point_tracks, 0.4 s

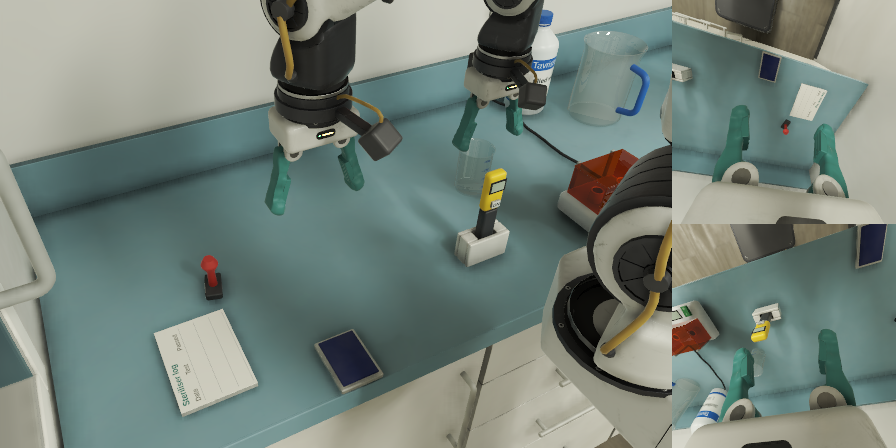R 201 -120 780, 0 76 65, -89 29 -34, 72. L -21 -36 594, 0 76 65, -89 30 -36, 72. Camera 686, 0 -76 -65
0: (504.0, 44.5, 0.703)
1: (515.1, 123.5, 0.796)
2: (458.9, 140.3, 0.764)
10: (312.0, 77.6, 0.517)
11: (272.3, 200.7, 0.578)
12: (354.6, 175.3, 0.611)

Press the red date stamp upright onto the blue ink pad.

0: (502.8, 44.6, 0.704)
1: (514.0, 123.5, 0.797)
2: (457.8, 140.3, 0.765)
10: (260.8, 93.6, 0.588)
11: (236.3, 199.5, 0.652)
12: (294.6, 176.2, 0.686)
